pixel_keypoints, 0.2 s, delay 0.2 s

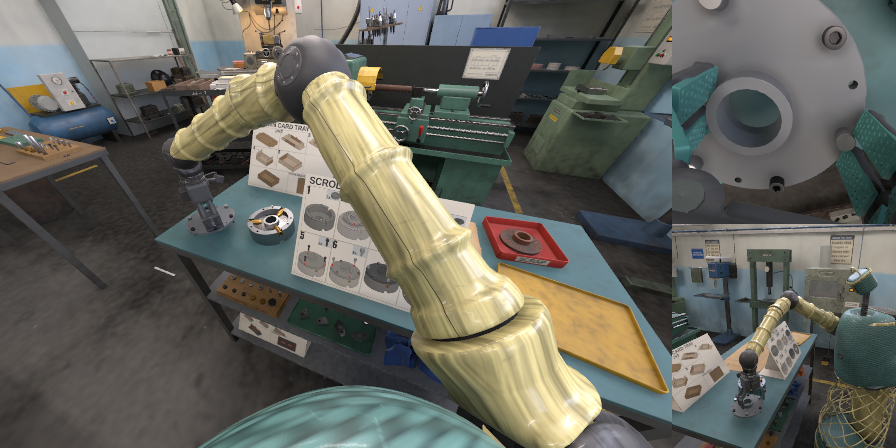R -427 -18 768, 0 77 63, 58 52 -63, 99. Base. Head -20 40. Camera 555, 0 -76 -64

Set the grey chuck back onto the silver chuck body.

R370424451379462454386486460 B500500500
